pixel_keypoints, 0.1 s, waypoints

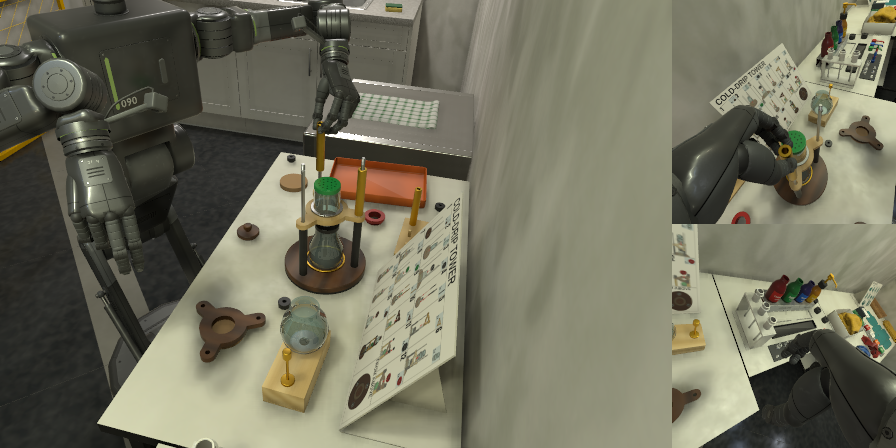R -298 31 697, -4 79 61, 45 56 -69, 69, tips 16 5 124, 21 90 125, 4 89 125, -10 40 66, -21 39 60. L -33 -209 1035, -40 86 32, -58 -51 64, 10, tips 16 -36 125, 22 -61 123, 3 -61 122, -10 -40 66, -21 -39 60. Base. Camera 803, 4 -79 -61

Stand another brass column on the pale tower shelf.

R273425500288506497298558502t500500500m500499501r500500500l500500500 L505290515481365512486371518t500484495i499507498m501508496r500500500l499500500 B500500500
